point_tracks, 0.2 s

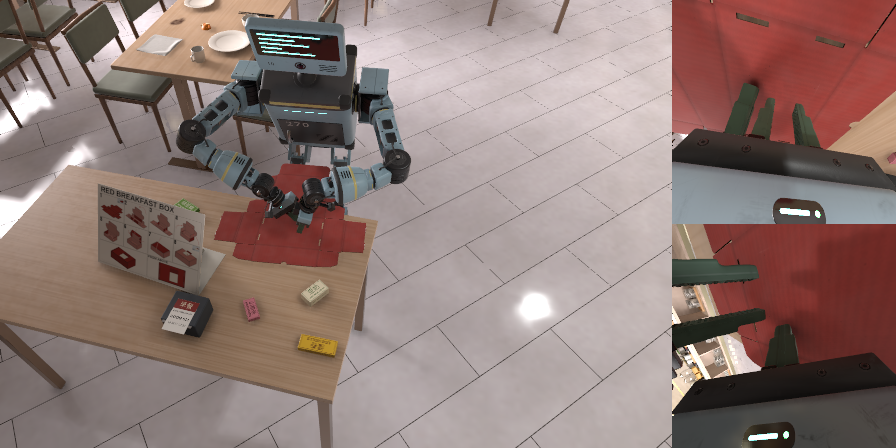R -137 -10 1855, 63 63 44, -76 43 48, 0. L -133 10 1796, -27 58 77, -12 77 -63, 26. Base. Camera 1410, 0 -66 -76
0: (278.5, 200.1, 1.802)
1: (301.6, 219.3, 1.851)
2: (297.9, 221.5, 1.860)
10: (306.7, 206.1, 1.705)
11: (298.6, 230.5, 1.782)
12: (300.7, 221.0, 1.811)
base: (0.000, 0.000, 0.000)

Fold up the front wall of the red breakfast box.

0: (279.6, 203.5, 1.815)
1: (302.0, 222.7, 1.866)
2: (298.2, 224.8, 1.875)
10: (307.6, 209.2, 1.719)
11: (299.5, 233.2, 1.797)
12: (301.5, 223.7, 1.826)
